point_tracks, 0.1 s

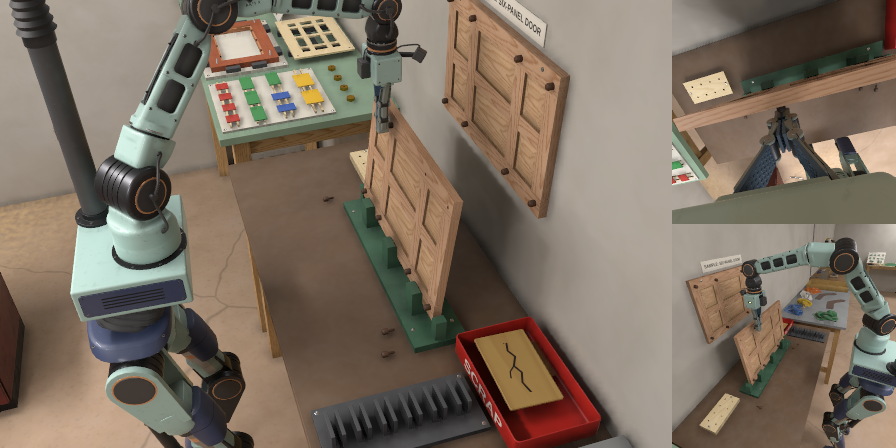R 104 -225 1626, 4 78 62, 27 59 -76, 0. Base. Camera 1953, -5 -79 -62
0: (380.9, 75.0, 1.551)
1: (379.7, 121.2, 1.634)
2: (382.5, 125.5, 1.618)
base: (0.000, 0.000, 0.000)

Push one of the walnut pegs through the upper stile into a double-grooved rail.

0: (382.7, 75.2, 1.553)
1: (383.8, 120.8, 1.636)
2: (386.7, 125.1, 1.621)
